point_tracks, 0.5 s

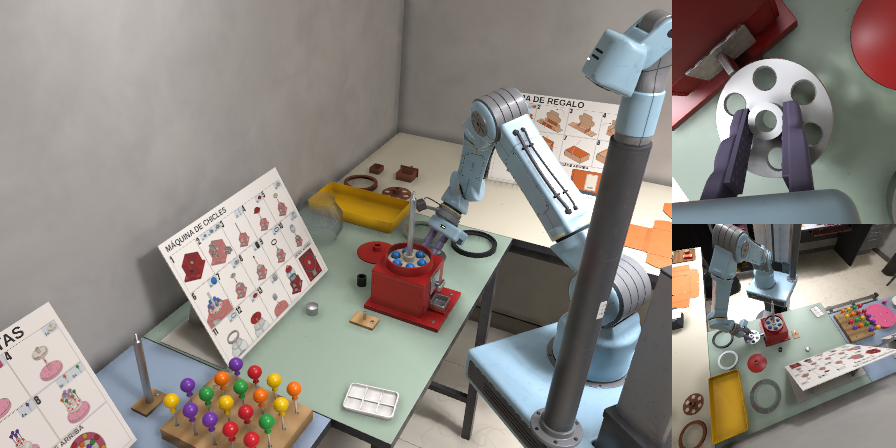R 232 62 1593, -54 84 7, -55 -42 72, 24. Base. Camera 918, 0 -86 -50
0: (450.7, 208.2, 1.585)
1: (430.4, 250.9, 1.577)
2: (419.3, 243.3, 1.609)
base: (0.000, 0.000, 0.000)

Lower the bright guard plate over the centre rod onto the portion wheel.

0: (445.6, 162.3, 1.523)
1: (430.2, 207.9, 1.511)
2: (423.2, 205.5, 1.521)
